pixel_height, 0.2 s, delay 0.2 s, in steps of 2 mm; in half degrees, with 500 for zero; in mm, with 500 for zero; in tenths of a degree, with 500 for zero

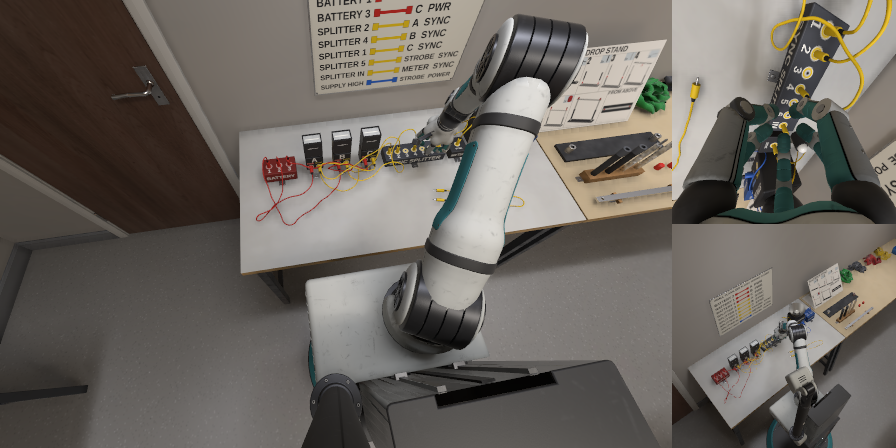R 335 761 699, -1 95 32, 43 -29 86, 31, tips 0 -23 147, 22 -7 147, 14 20 147, -14 19 147, -22 -7 147. Base. Camera 1659, 0 90 44, 100 0 0

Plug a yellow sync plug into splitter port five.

R436157437486549515499t500500500i499500500m499498499r500500499l501500500 B500500500
